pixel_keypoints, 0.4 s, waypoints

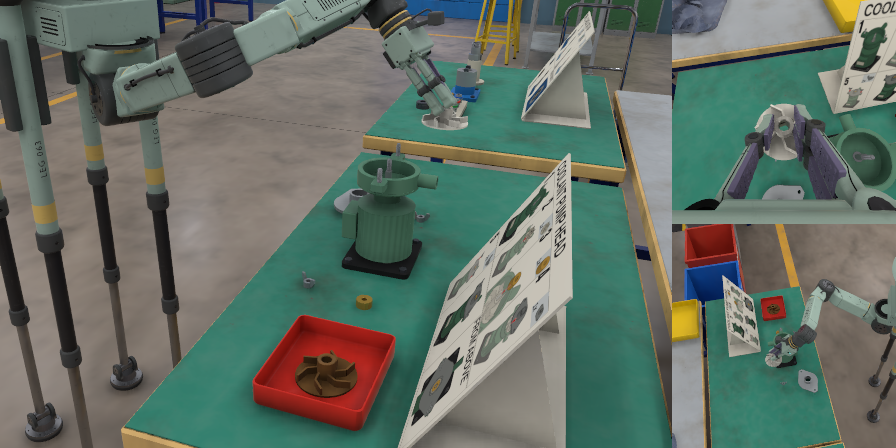R 200 -230 1191, 56 83 5, -49 38 -78, 25. Base. Camera 585, 3 -90 -44

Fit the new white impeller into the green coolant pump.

R520252424562339415551346421 B500500500
